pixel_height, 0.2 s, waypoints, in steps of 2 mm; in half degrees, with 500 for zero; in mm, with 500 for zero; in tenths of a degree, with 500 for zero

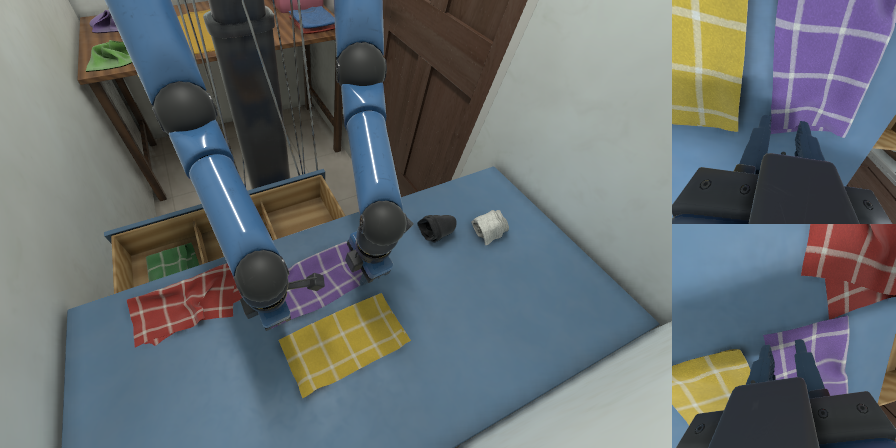R -117 653 270, -8 98 16, -44 -18 88, 28. L 74 654 365, -7 99 14, -45 -16 88, 33. Base. Camera 1444, 2 79 61, 100 -2 0

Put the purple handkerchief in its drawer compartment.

R270307404500500500507 L362267404500500500501 B500500500
